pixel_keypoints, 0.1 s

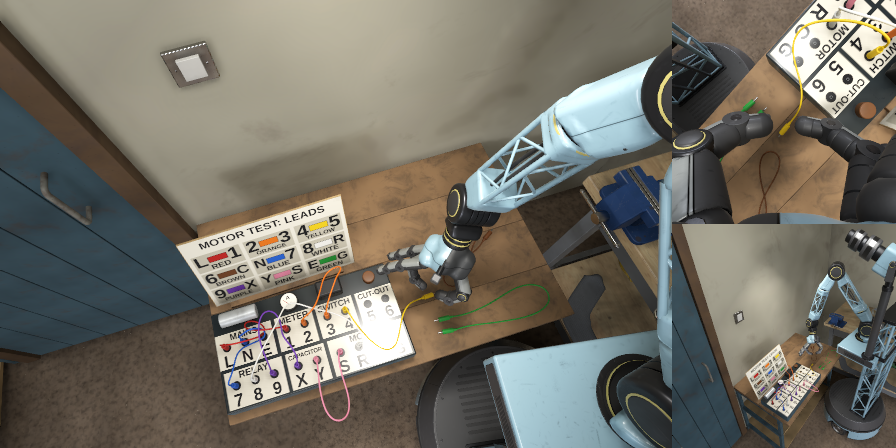R 227 164 1001, -15 72 67, -83 -46 31, 23, tips 0 -24 158, 30 124 157, 0 22 160, -30 125 157. Camera 1172, -6 -42 -91

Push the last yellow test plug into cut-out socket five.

R607550503602601511588586515t500500500i500500500m500500500r500500500
